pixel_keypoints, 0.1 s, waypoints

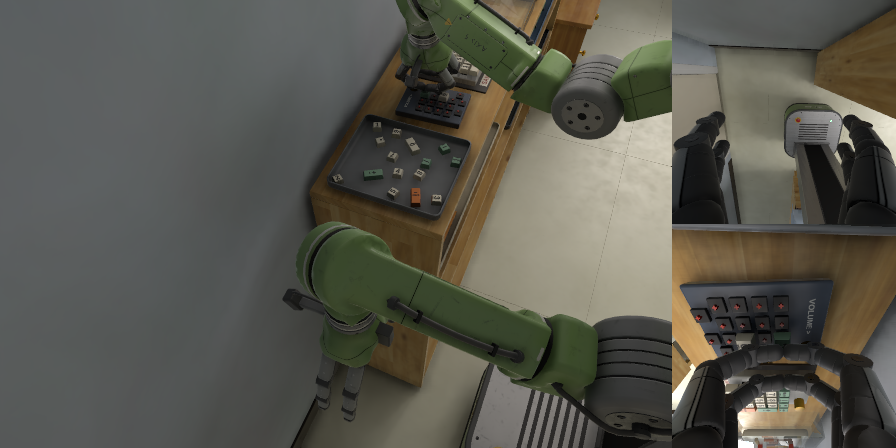R 189 -288 1047, 21 31 93, -91 -28 29, 0, tips 18 -7 127, 18 7 127, -18 6 129, -18 -6 129. L 32 183 707, 10 56 82, 43 -77 48, 126, tips 18 74 147, 18 -74 147, -18 -74 147, -18 74 147. Base. Camera 749, -9 -56 -82

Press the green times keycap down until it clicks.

R588230493596286494586283494t500501500i500496499m500496498r500504498 L516644498542629498500771498 B500500500
